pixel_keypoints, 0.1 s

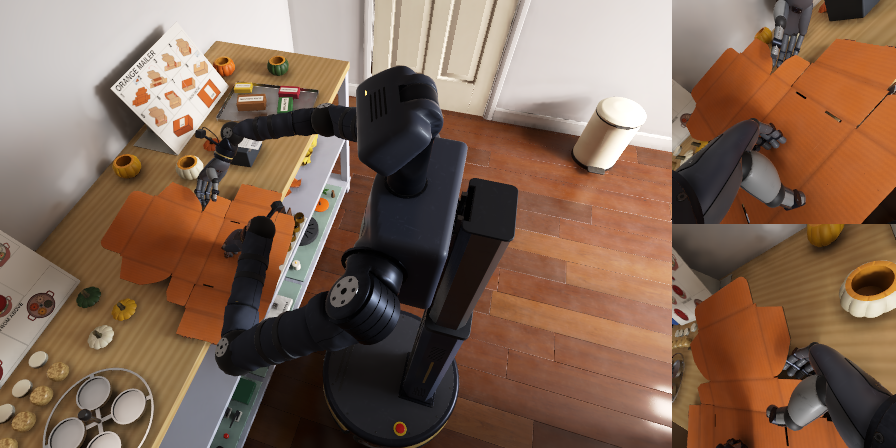R -404 -76 1341, 4 98 -21, -76 16 62, 56, tips 15 12 124, 20 85 126, 4 82 125, -12 83 122, -27 84 109. L -261 87 1277, 8 60 80, 89 32 -33, 75, tips 15 0 124, 20 -90 126, 4 -90 125, -12 -95 122, -27 -94 107. Base. Camera 1951, -3 -59 -81

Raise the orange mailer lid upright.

R371408500377459503365465498t500500500i501496499m500500500r500501500 L401512511427555507399539511t500500500i500496500m500494501r500500500l500498500 B500500500
